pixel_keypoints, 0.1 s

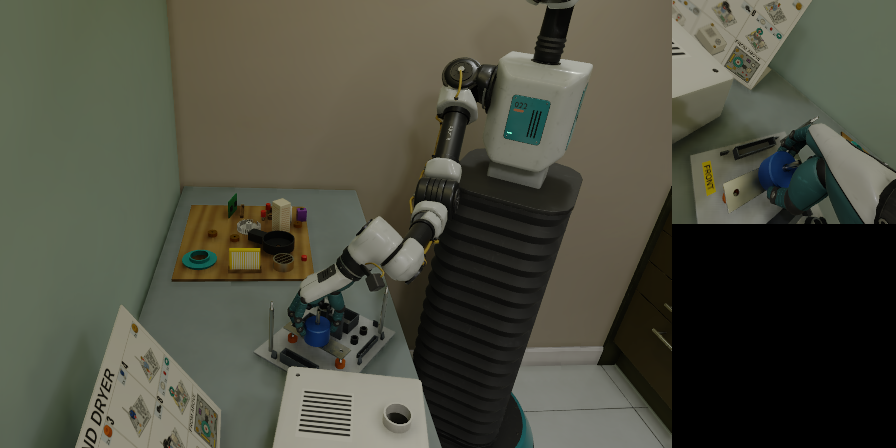R -38 207 1041, -7 88 48, -99 -1 -13, 45, tips 15 16 124, 24 75 125, 6 76 125, -10 42 56, -22 41 51. Base. Camera 761, 8 -87 -48

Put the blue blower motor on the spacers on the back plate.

R485578501493652500468652501t504543485i498478495m500479493r499500501l501499501 B500500500
